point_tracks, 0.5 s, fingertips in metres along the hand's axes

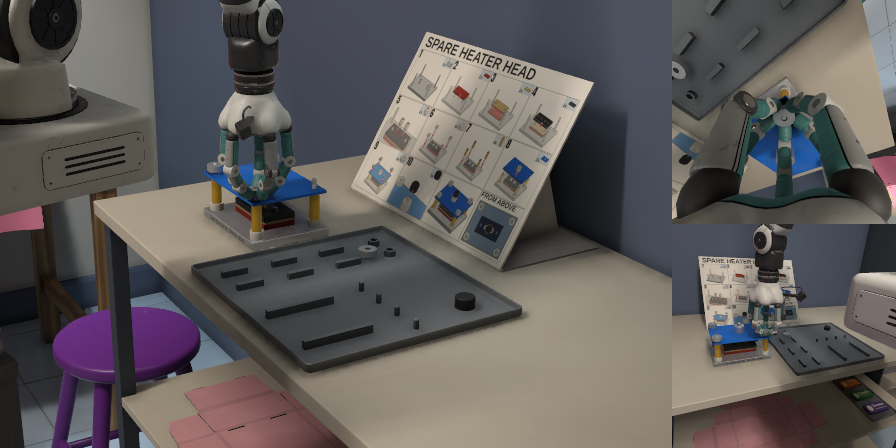R -120 -56 1685, -1 93 36, -51 -31 80, 22, tips 0 -19 146, 17 -6 146, 11 15 146, -10 16 147, -18 -5 146. Base. Camera 645, 1 -93 -36
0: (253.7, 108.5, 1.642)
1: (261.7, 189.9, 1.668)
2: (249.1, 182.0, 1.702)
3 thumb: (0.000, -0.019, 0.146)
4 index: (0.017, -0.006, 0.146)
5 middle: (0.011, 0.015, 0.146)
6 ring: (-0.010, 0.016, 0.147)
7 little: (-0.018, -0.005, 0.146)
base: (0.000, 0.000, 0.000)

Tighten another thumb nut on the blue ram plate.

0: (253.6, 107.9, 1.641)
1: (249.6, 188.0, 1.673)
2: (260.0, 183.0, 1.695)
3 thumb: (0.000, -0.008, 0.141)
4 index: (0.003, 0.000, 0.139)
5 middle: (0.003, 0.004, 0.138)
6 ring: (-0.003, 0.001, 0.139)
7 little: (-0.003, -0.002, 0.138)
